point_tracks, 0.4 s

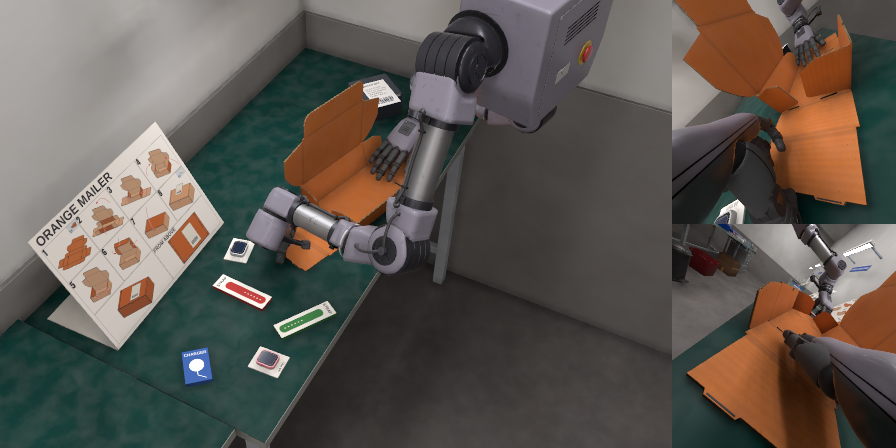R 180 -145 2067, -13 79 60, -59 42 -68, 30, tips 55 104 74, 30 143 97, 5 155 100, -20 145 97, -44 122 86. L -119 55 1816, -2 62 79, -13 78 -62, 31, tips 14 -14 109, 24 -77 110, 5 -44 75, -11 -40 66, -27 -37 60. Base. Camera 2112, 0 -70 -71
0: (409.6, 131.3, 1.995)
1: (406.2, 166.1, 2.084)
2: (396.4, 173.0, 2.050)
3: (0.055, 0.104, 0.074)
4: (0.030, 0.143, 0.097)
5: (0.005, 0.155, 0.100)
6: (-0.020, 0.145, 0.097)
7: (-0.044, 0.122, 0.086)
10: (283.2, 214.7, 1.722)
11: (283.0, 254.8, 1.800)
12: (286.7, 237.9, 1.831)
13: (0.014, -0.014, 0.109)
14: (0.024, -0.077, 0.110)
15: (0.005, -0.044, 0.075)
16: (-0.011, -0.040, 0.066)
17: (-0.027, -0.037, 0.060)
base: (0.000, 0.000, 0.000)

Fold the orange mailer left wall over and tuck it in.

0: (406.7, 137.4, 1.996)
1: (405.4, 170.9, 2.086)
2: (398.0, 176.8, 2.065)
4: (0.028, 0.135, 0.105)
5: (0.004, 0.127, 0.123)
6: (-0.020, 0.142, 0.101)
7: (-0.045, 0.122, 0.086)
10: (283.9, 208.6, 1.709)
11: (284.0, 248.6, 1.789)
12: (287.4, 232.7, 1.818)
13: (0.019, -0.019, 0.107)
15: (0.005, -0.043, 0.075)
16: (-0.011, -0.039, 0.066)
17: (-0.027, -0.038, 0.059)
